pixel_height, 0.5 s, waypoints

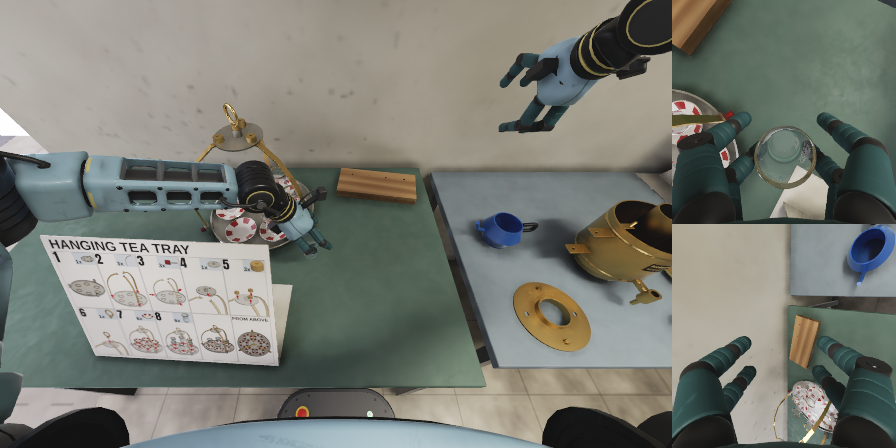R 328 226 451, 0 77 64, 0 64 -77, 68, tips 19 -42 131, 19 42 131, -19 40 131, -19 -40 131. L -52 496 347, 37 91 18, 43 0 -90, 68, tips 18 42 131, 19 -42 131, -19 -26 133, -19 28 133. Base. Head 0 52. Camera 637, 0 79 61, 100 0 0

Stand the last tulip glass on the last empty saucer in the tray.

R515103411500500500499t500499500m500500500r500500500 L252223141500474499499t500500500i500500500m500512498r500489498 B500500500 E500502
